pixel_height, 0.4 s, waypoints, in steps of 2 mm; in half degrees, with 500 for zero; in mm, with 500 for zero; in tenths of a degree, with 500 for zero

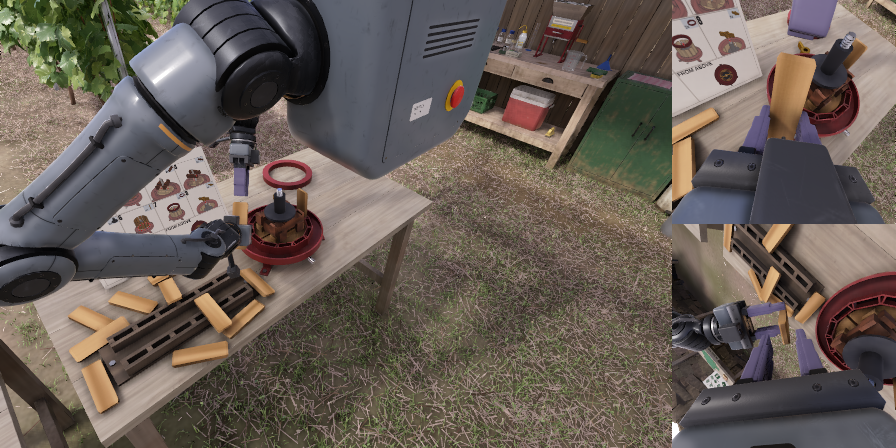R -213 554 785, 2 81 -59, -2 59 81, 34. L -212 638 717, -2 59 81, 100 0 3, 39. Base. Camera 1610, 5 63 77, 100 -8 0

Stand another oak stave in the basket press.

R240204513500499500500 L239230486500500500461 B500500500
